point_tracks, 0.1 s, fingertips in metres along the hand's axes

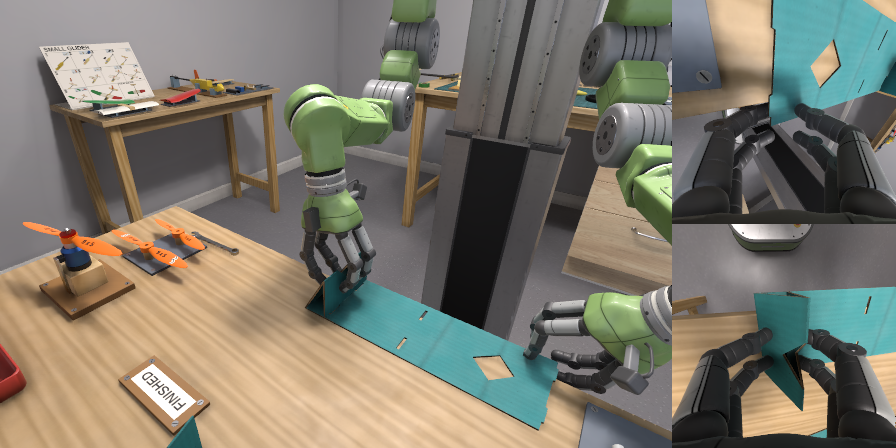R 7 87 631, 14 92 37, 79 12 -60, 22, tips 19 -19 145, 18 19 145, -18 19 145, -18 -21 145. L 292 179 535, -40 50 77, -70 -71 10, 22, tips 18 19 146, 18 -19 146, -18 -19 147, -18 19 147. Base. Camera 418, 1 -88 -48
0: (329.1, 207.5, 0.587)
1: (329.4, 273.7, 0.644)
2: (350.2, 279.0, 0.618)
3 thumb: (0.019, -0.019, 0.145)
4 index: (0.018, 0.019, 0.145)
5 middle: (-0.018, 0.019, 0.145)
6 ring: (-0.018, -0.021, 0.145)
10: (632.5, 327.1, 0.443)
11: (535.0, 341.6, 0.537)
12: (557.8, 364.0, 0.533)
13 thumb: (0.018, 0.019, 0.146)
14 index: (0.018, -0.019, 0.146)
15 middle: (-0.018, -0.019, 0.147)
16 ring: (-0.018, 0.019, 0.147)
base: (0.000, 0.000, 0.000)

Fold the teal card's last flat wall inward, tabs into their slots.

0: (331.2, 213.2, 0.589)
1: (332.7, 278.3, 0.645)
2: (346.0, 282.4, 0.629)
3 thumb: (0.019, -0.010, 0.142)
4 index: (0.018, 0.004, 0.140)
5 middle: (-0.018, 0.002, 0.139)
6 ring: (-0.018, -0.003, 0.139)
10: (626.4, 325.3, 0.445)
11: (530.3, 340.0, 0.539)
12: (552.9, 362.2, 0.535)
16 ring: (-0.018, 0.019, 0.146)
